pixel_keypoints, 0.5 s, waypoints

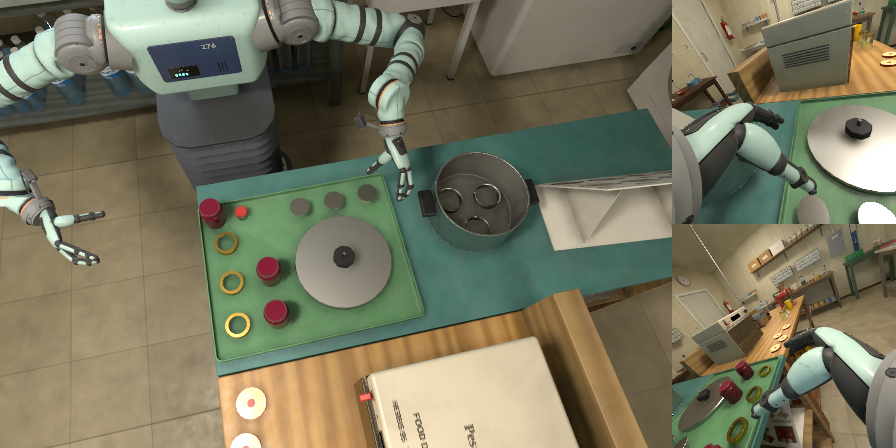R -502 26 944, 95 7 31, 6 92 -39, 81, tips 13 -10 103, 18 89 104, 3 90 105. L 115 -94 1058, -35 69 64, -71 -64 30, 81, tips 13 10 103, 18 -89 104, 3 -90 105. Base. Camera 1085, 3 -39 -92

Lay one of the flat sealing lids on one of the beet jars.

R196511500t500500500i500500500m500500500 L570378500535424497561455503t500500500i496500500m502553461 B500500500
